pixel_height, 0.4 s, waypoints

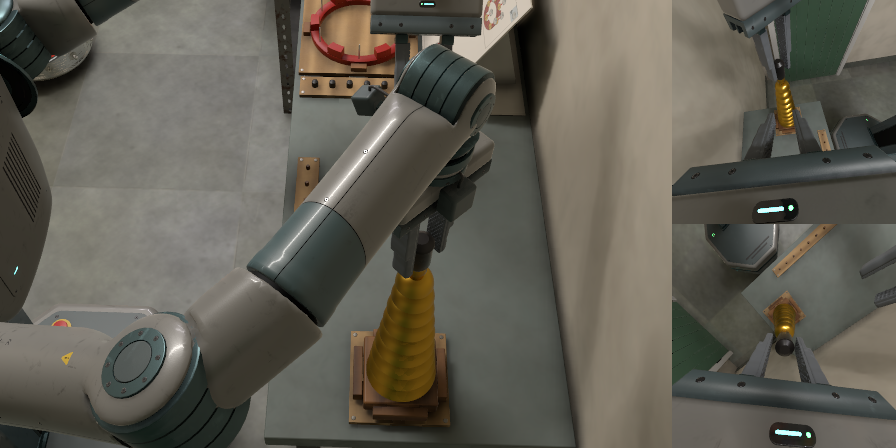R 94 762 475, 0 100 0, 75 0 66, 42. L 101 733 628, -3 71 -70, -100 0 4, 33. Base. Camera 1134, 0 83 56, 100 0 0

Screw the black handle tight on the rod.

R418251372500395500500 L418133400500500500500 B500500500
